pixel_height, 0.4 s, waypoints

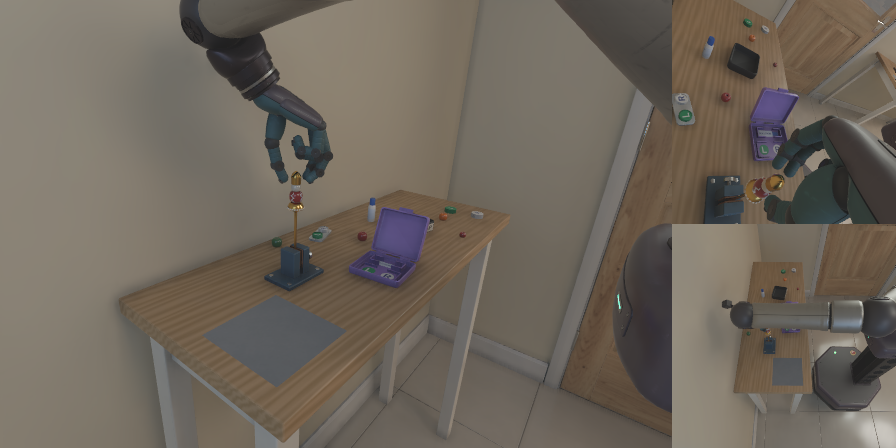R -56 138 581, 0 100 0, 92 0 38, 26, tips 15 27 124, 24 67 125, 6 68 125, -10 40 67, -21 39 60. Base. Camera 322, 2 35 94, 100 -5 0

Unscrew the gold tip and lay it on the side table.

R295173183500500500492t500504500i500496500m500496500r500499500l500500500 B500500500
